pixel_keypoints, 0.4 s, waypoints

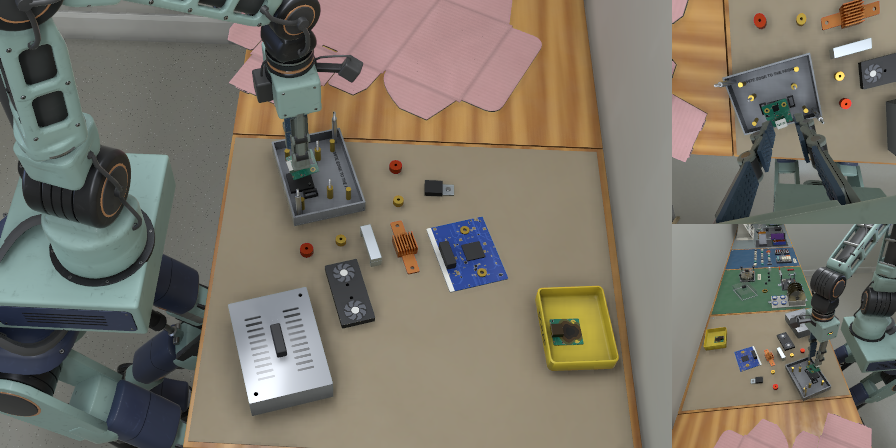R -57 -114 1376, 1 56 83, 26 80 -54, 31. Base. Camera 1176, -1 -57 -82

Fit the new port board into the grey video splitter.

R539423478529462488546537471 B500500500
